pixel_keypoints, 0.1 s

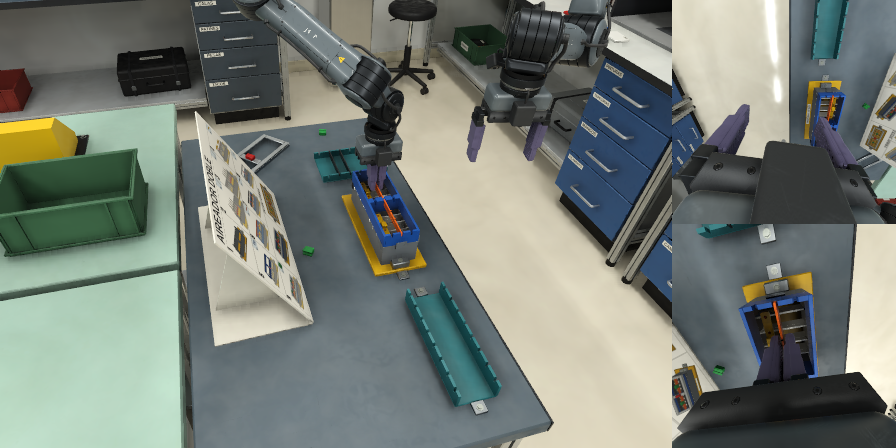R 93 -97 1124, -2 74 67, 97 -16 20, 8. L 296 -129 857, -1 74 67, -100 2 -4, 94. Base. Camera 1631, 1 -74 -67

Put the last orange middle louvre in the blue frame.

R542372501532439500545436501 L681299500 B500500500
